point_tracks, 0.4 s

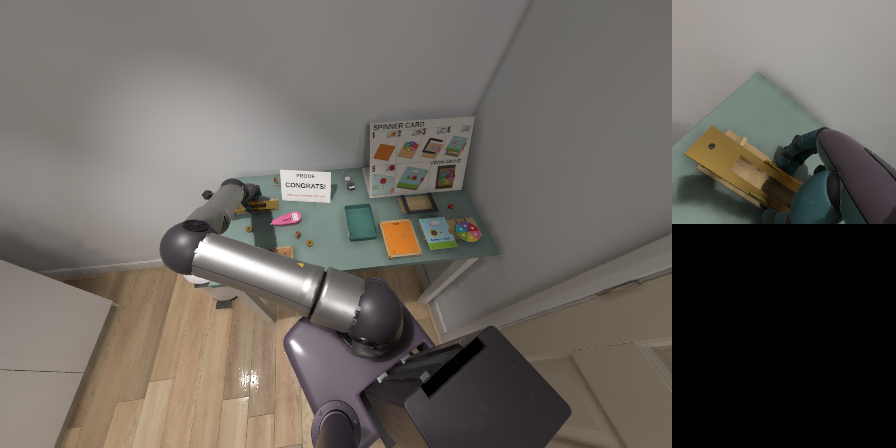R -354 -81 978, 0 56 83, -12 -82 56, 47, tips 15 15 124, 24 78 125, 6 78 125, -10 40 66, -21 39 60. Base. Head -32 56. Camera 794, 0 -56 -83
0: (240.1, 183.3, 0.878)
1: (249.0, 209.9, 0.959)
2: (250.3, 197.3, 0.996)
3: (0.015, 0.015, 0.124)
4: (0.024, 0.078, 0.125)
5: (0.006, 0.078, 0.125)
6: (-0.010, 0.040, 0.066)
7: (-0.021, 0.039, 0.060)
base: (0.000, 0.000, 0.000)
head: (-0.563, 0.976)

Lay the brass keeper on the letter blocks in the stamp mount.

0: (240.1, 183.3, 0.878)
1: (249.2, 207.7, 0.965)
2: (250.1, 199.4, 0.990)
3: (0.015, 0.017, 0.125)
4: (0.024, 0.069, 0.125)
5: (0.006, 0.069, 0.125)
7: (-0.022, 0.039, 0.059)
